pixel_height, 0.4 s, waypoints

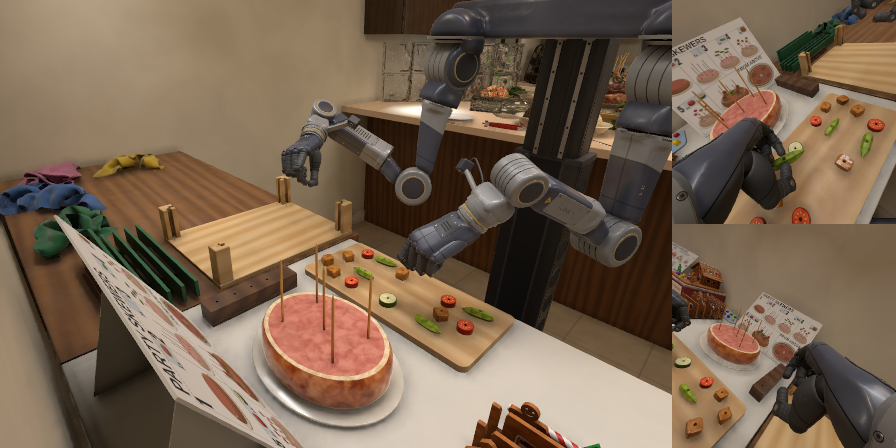R -64 305 840, 2 87 -49, -41 -44 -80, 5, tips 17 33 106, 18 61 108, 6 44 74, -10 40 66, -21 39 60. L 164 391 632, -9 95 29, 96 0 29, 4, tips 18 -33 106, 18 -59 108, 6 -44 69, -10 -41 61, -21 -40 55. Base. Camera 489, 0 43 90, 100 -1 0

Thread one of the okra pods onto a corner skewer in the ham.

R306187183500500500499t500500500i500500500m500500500r500500499l500500500 L413253163500476500497t500499499i501504498m500500499r500499499l501500501 B500500500
